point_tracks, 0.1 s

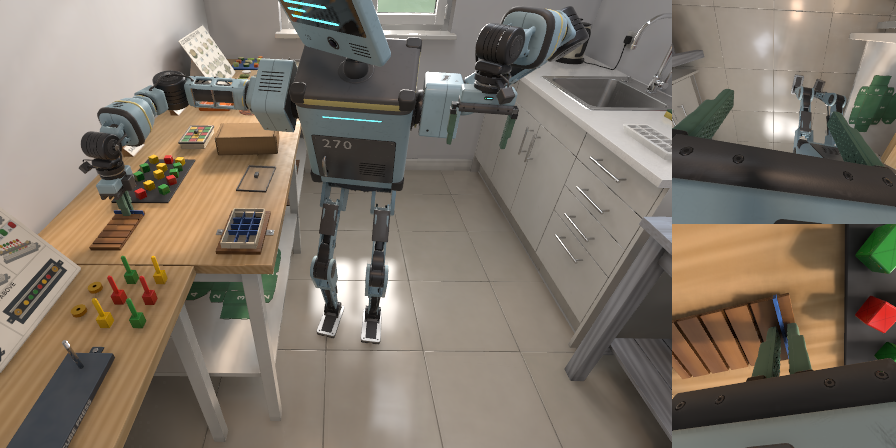R -619 -42 1127, -2 79 62, -1 -62 79, 10. L 327 -195 887, -1 80 60, -98 -12 15, 110. Base. Camera 675, 1 -80 -60
0: (112.4, 173.8, 1.054)
1: (124.2, 211.9, 1.115)
2: (128.5, 205.9, 1.139)
10: (488.0, 87.4, 0.815)
11: (446.6, 137.1, 0.897)
12: (504.3, 142.0, 0.878)
base: (0.000, 0.000, 0.000)

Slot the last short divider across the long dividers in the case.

0: (112.5, 174.2, 1.054)
1: (124.5, 212.0, 1.117)
2: (128.4, 206.6, 1.139)
